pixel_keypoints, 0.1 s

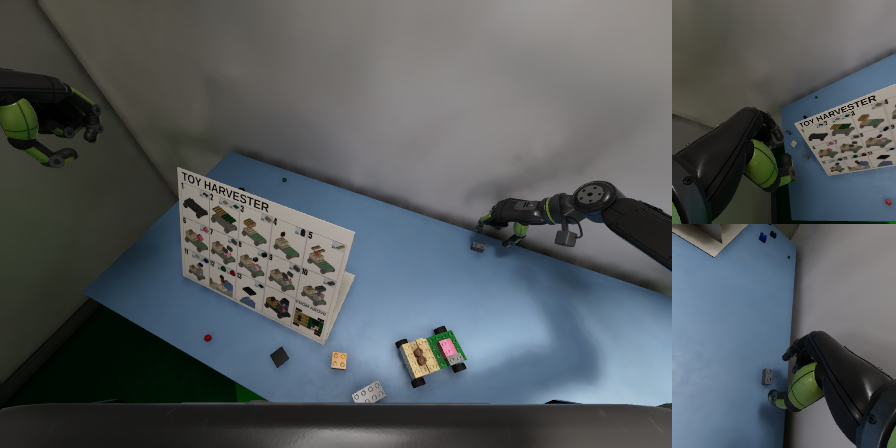R 409 31 696, 0 60 80, -77 -51 38, 34, tips 15 13 124, 15 81 126, 6 44 74, -10 40 66, -22 39 59. L -359 -103 383, 1 59 81, -17 79 -58, 12, tips 17 -28 106, 17 -66 107, 6 -44 74, -10 -40 66, -21 -39 59. Base. Head 0 54. Camera 1418, 0 -59 -81

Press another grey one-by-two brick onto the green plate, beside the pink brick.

R675473522660521526642511513t500500500i500500500m500500500r500500500l500500500 L165256500t500500500i500500500m500500500r500500500l500500500 B500500500
